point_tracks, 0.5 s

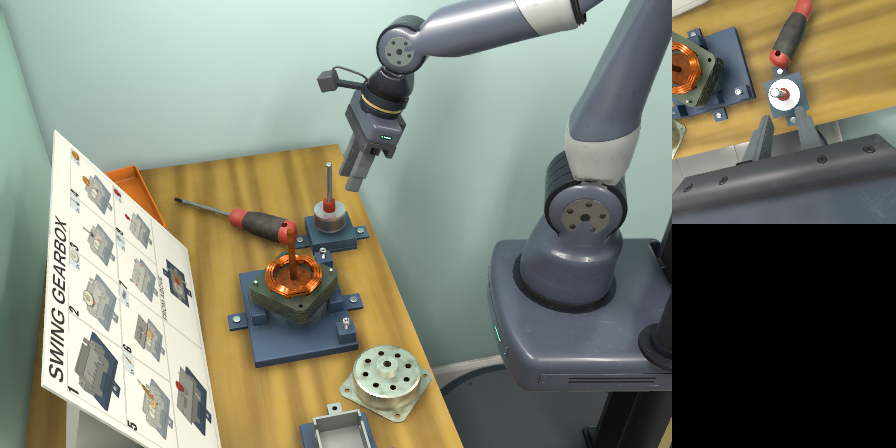R 22 -74 1144, -33 78 54, -23 -62 75, 30. Base. Camera 791, -1 -77 -63
0: (377.8, 108.1, 1.080)
1: (353.6, 184.5, 1.125)
2: (345.7, 166.0, 1.163)
base: (0.000, 0.000, 0.000)

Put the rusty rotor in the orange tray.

0: (384.4, 121.8, 1.049)
1: (346.5, 198.6, 1.074)
2: (334.7, 180.3, 1.111)
